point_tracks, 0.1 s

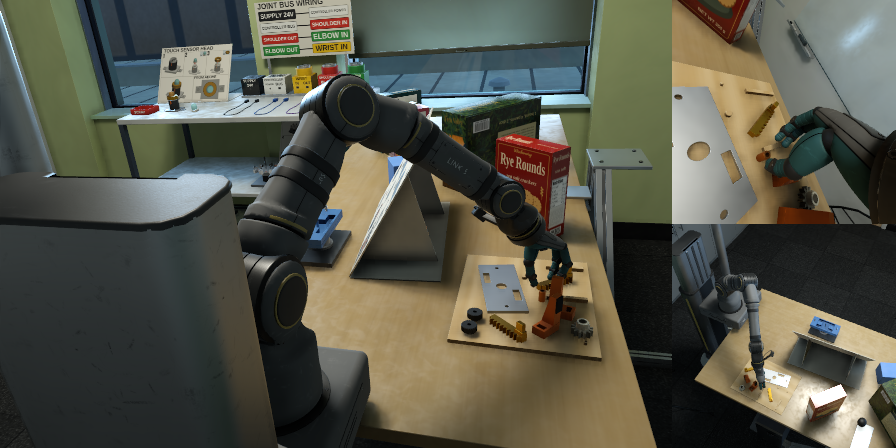R 377 99 981, 9 91 41, 96 -19 22, 27, tips 13 20 104, 20 59 105, 5 60 105. Base. Camera 586, -9 -91 -41
0: (547.7, 217.3, 0.931)
1: (531.6, 280.4, 0.976)
2: (554.2, 274.8, 0.986)
3: (0.013, 0.020, 0.104)
4: (0.020, 0.059, 0.105)
5: (0.005, 0.060, 0.105)
base: (0.000, 0.000, 0.000)

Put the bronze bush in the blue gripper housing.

0: (547.5, 219.6, 0.933)
1: (531.2, 282.5, 0.977)
2: (554.3, 276.8, 0.988)
3: (0.013, 0.019, 0.104)
4: (0.020, 0.059, 0.106)
5: (0.005, 0.060, 0.106)
base: (0.000, 0.000, 0.001)
